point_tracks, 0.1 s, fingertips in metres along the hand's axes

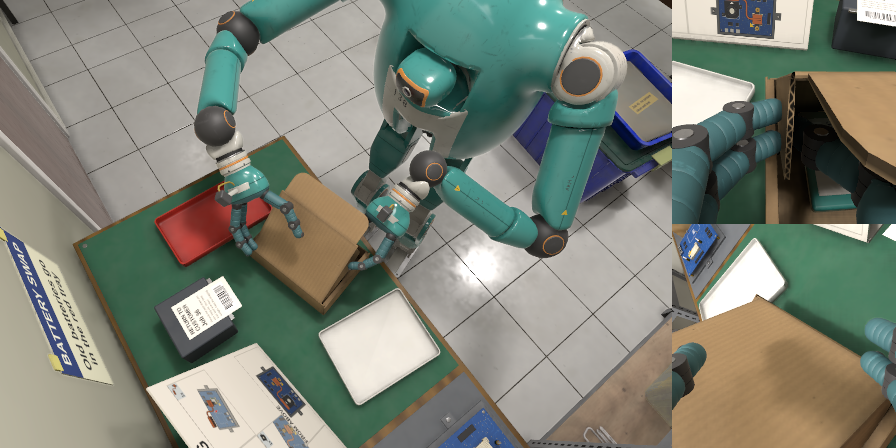R -125 28 831, 41 88 25, -86 27 43, 100, tips 0 -59 146, 12 58 147, -12 58 147. L 32 74 853, -63 77 12, -73 -63 25, 0, tips 0 8 145, 12 -8 146, -12 -7 147. Base. Camera 911, 6 -43 -90
0: (242.9, 182.2, 0.800)
1: (296.2, 229.4, 0.805)
2: (247.6, 245.1, 0.857)
3 thumb: (0.000, -0.059, 0.146)
4 index: (0.012, 0.058, 0.147)
5 middle: (-0.012, 0.058, 0.147)
10: (389.4, 213.5, 0.839)
11: (347.4, 256.3, 0.856)
12: (354.8, 262.8, 0.851)
13 thumb: (0.000, 0.008, 0.145)
14 index: (0.012, -0.008, 0.146)
15 middle: (-0.012, -0.007, 0.147)
base: (0.000, 0.000, 0.000)

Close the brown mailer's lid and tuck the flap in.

0: (253.8, 202.4, 0.800)
1: (309.5, 246.7, 0.803)
2: (261.6, 263.6, 0.857)
10: (388.7, 214.1, 0.840)
11: (346.9, 256.8, 0.858)
12: (354.2, 263.4, 0.853)
13 thumb: (0.000, 0.002, 0.142)
14 index: (0.012, -0.002, 0.144)
15 middle: (-0.012, 0.002, 0.142)
